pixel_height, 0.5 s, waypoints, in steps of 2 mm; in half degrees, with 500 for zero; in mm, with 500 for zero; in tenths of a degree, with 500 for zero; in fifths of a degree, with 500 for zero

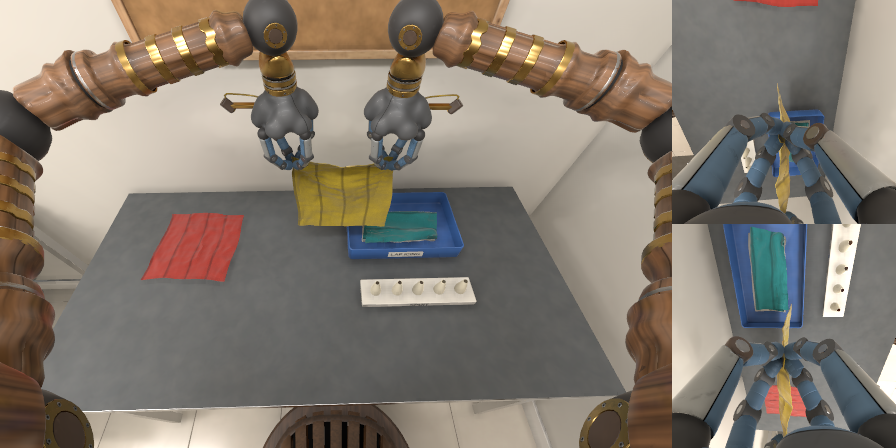R 122 451 535, 0 100 7, -71 5 -70, 4, tips 0 -13 177, 12 1 177, 2 10 176, -11 -3 176. L -101 450 536, 0 100 7, -70 -5 71, 0, tips 0 4 178, 13 -1 177, -1 -13 177, -13 0 178. Base. Head 0 52. Camera 1641, 0 79 61, 100 0 0

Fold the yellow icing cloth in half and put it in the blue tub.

R387160594500500500496t500516490i475499483m499477485r522503485 L292159595500500500500t500481487i474501483m501525483r528500481 B500500500
